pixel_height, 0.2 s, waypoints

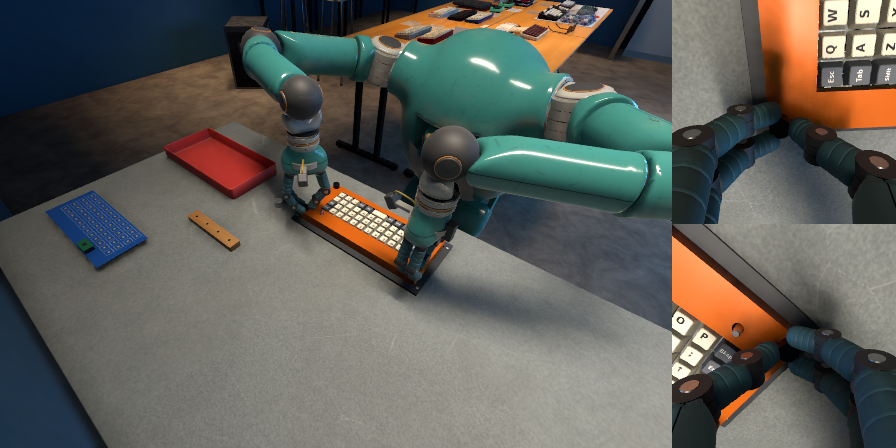R -58 456 537, -1 100 1, -100 -1 -9, 4, tips 0 -11 145, 12 10 146, -12 11 147. L 152 457 365, 0 100 1, 70 -1 71, 4, tips 0 11 145, 12 -10 147, -12 -10 147. Base. Camera 501, 1 69 72, 100 -1 0

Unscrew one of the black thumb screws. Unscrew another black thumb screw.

R305202045500445499496t500511495i500492497m500492497 L414264045500444500496t500489495i500507497m500508497 B500500500
